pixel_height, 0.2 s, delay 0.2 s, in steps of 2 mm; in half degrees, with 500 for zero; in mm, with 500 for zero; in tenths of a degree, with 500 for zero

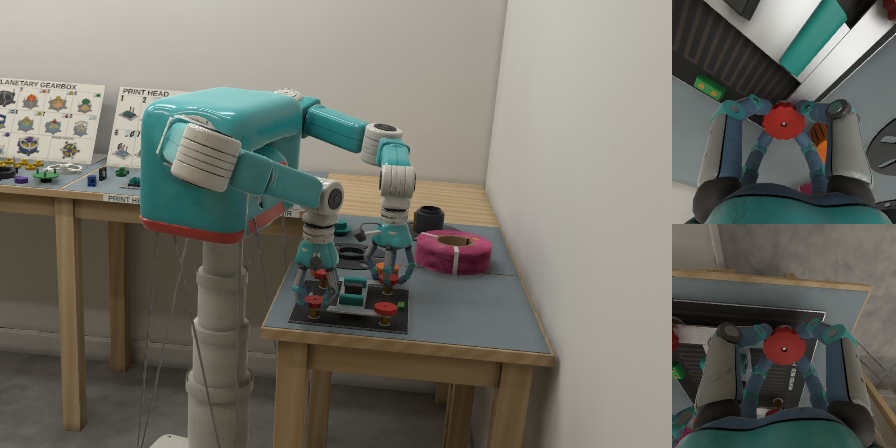R -5 569 1416, 1 100 0, -69 1 72, 40, tips 0 -26 122, 27 0 122, 0 27 122, -26 0 123. L 151 568 1571, 0 100 0, -98 0 20, 39, tips 0 26 122, 26 0 122, 0 -26 122, -26 0 122. Base. Camera 1471, 2 28 96, 100 -6 0

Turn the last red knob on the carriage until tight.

R314299451501585499484t500516494i477500490m500478490r524500489 L388276452500586500485t500485493i478500490m500525488r522500490 B500500500
